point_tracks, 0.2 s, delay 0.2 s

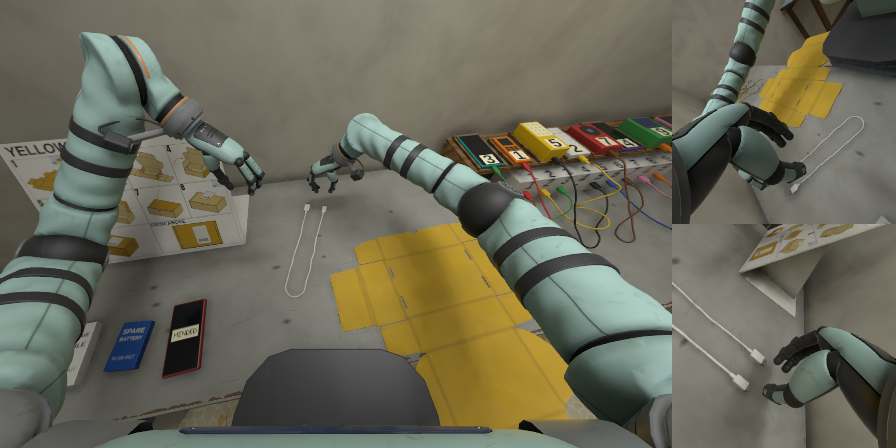R -35 -100 637, 0 58 81, -98 -15 12, 26, tips 13 20 104, 20 59 106, 5 59 105. L -177 -70 417, 0 59 81, -99 -12 8, 30, tips 13 -18 104, 20 -60 105, 5 -61 105. Base. Head 0 48. Camera 537, 0 -59 -81
0: (320.3, 152.6, 0.539)
1: (330.6, 189.0, 0.634)
2: (314.9, 186.9, 0.640)
3: (0.013, 0.020, 0.104)
4: (0.020, 0.059, 0.106)
5: (0.005, 0.059, 0.105)
10: (211.1, 124.5, 0.320)
11: (227.0, 183.9, 0.419)
12: (252.6, 186.8, 0.415)
13: (0.013, -0.018, 0.104)
14: (0.020, -0.060, 0.105)
15: (0.005, -0.061, 0.105)
base: (0.000, 0.000, 0.000)
head: (-0.001, 0.839)

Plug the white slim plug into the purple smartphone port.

0: (320.5, 156.9, 0.547)
1: (330.3, 192.6, 0.641)
2: (314.8, 190.4, 0.646)
3: (0.013, 0.021, 0.104)
4: (0.020, 0.059, 0.105)
10: (211.2, 124.4, 0.320)
11: (227.0, 183.9, 0.419)
12: (252.7, 186.7, 0.415)
